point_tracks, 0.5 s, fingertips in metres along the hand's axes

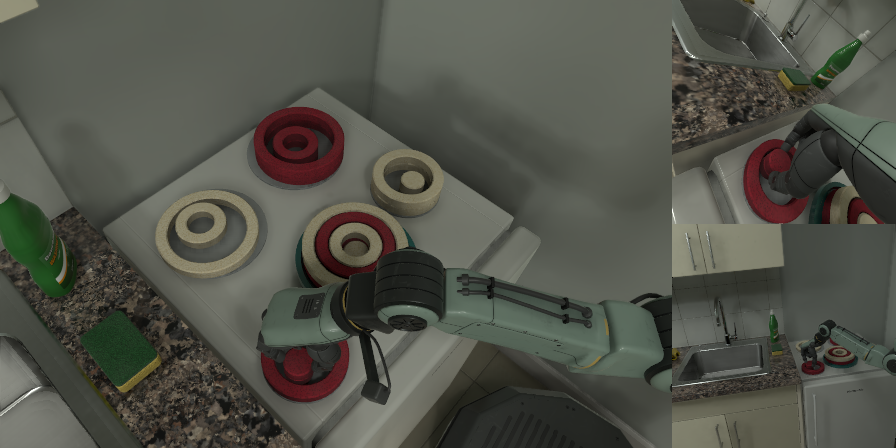R -54 191 736, -3 58 82, -97 -21 11, 22, tips 20 27 148, 20 84 150, 8 52 89, -13 48 80. Base. Camera 1614, 3 -58 -81
0: (294.2, 322.0, 0.638)
1: (311.3, 361.2, 0.734)
2: (283.1, 354.2, 0.739)
3 thumb: (0.020, 0.027, 0.148)
4 index: (0.020, 0.084, 0.150)
5 middle: (0.008, 0.052, 0.089)
6 ring: (-0.013, 0.048, 0.080)
base: (0.000, 0.000, 0.000)

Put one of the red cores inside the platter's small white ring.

0: (295.3, 314.8, 0.629)
1: (306.7, 354.0, 0.725)
2: (289.6, 349.8, 0.728)
3 thumb: (0.020, 0.032, 0.148)
4 index: (0.021, 0.078, 0.149)
5 middle: (0.008, 0.052, 0.084)
6 ring: (-0.013, 0.049, 0.075)
